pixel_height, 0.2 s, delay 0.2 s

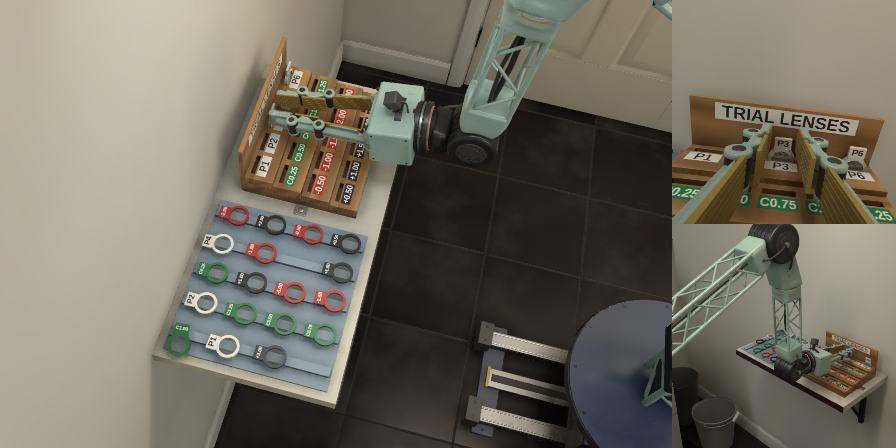R -25 1067 828, -95 18 25, 25 1 97, 34. Base. Camera 1146, 5 87 49, 100 -6 0

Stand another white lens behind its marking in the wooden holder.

R297123115488497474500 B500500500
